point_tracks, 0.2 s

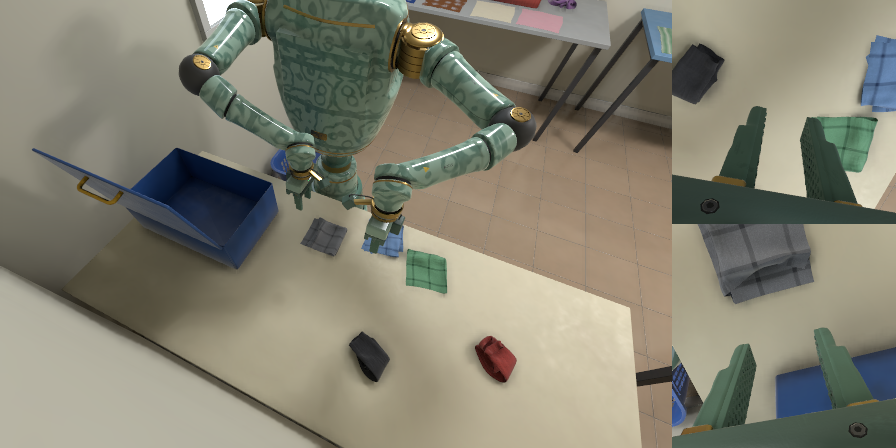R -103 -75 981, -4 60 80, -42 71 -56, 45. L 102 48 775, -5 62 78, 42 -70 58, 27. Base. Camera 960, 1 -56 -83
0: (300.7, 171.9, 0.886)
1: (307.4, 192.8, 1.000)
2: (297.6, 206.5, 0.963)
10: (384.1, 211.2, 0.681)
11: (378.8, 235.3, 0.789)
12: (372.4, 249.2, 0.761)
base: (0.000, 0.000, 0.000)

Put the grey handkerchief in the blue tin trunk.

0: (310.5, 178.1, 0.917)
1: (316.2, 197.3, 1.031)
2: (307.1, 210.9, 0.996)
10: (383.9, 211.1, 0.681)
11: (378.7, 235.2, 0.789)
12: (372.3, 249.1, 0.761)
